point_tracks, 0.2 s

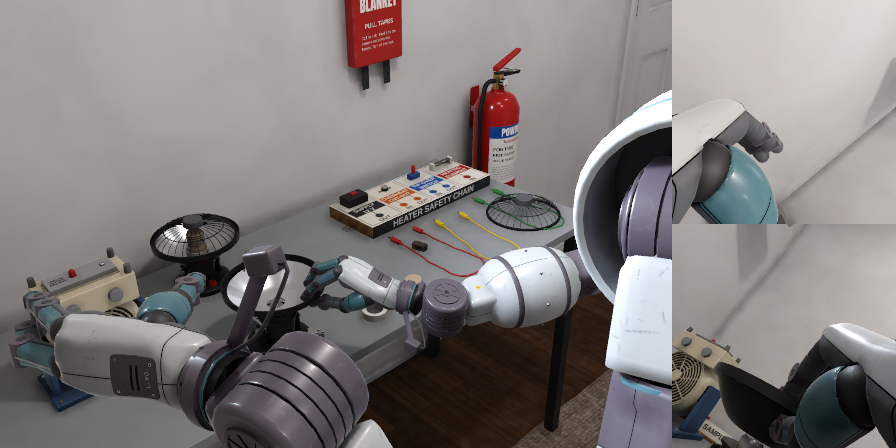R -44 138 1318, -79 31 53, -51 -82 -27, 0, tips 22 49 152, 30 65 154, 7 66 155. L -205 70 642, -28 -25 93, 96 -15 25, 119, tips 21 13 152, 30 -130 154, 6 -130 154. Base. Camera 1632, -6 -88 -47
0: (362.7, 278.0, 1.255)
1: (314.7, 299.1, 1.321)
2: (309.3, 290.9, 1.316)
3: (0.022, 0.049, 0.152)
4: (0.030, 0.065, 0.154)
5: (0.007, 0.066, 0.155)
10: (113.8, 352.1, 0.531)
11: (191.0, 285.0, 0.660)
12: (36.8, 311.4, 0.625)
13: (0.021, 0.013, 0.152)
14: (0.030, -0.130, 0.154)
15: (0.006, -0.130, 0.154)
base: (0.000, 0.000, 0.000)

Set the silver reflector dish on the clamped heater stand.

0: (363.4, 284.5, 1.262)
1: (315.5, 305.1, 1.328)
2: (310.0, 296.8, 1.322)
3: (0.031, 0.096, 0.125)
4: (0.028, 0.029, 0.133)
5: (0.007, 0.047, 0.143)
10: (114.0, 352.3, 0.531)
11: (191.2, 285.2, 0.660)
12: (37.1, 311.6, 0.625)
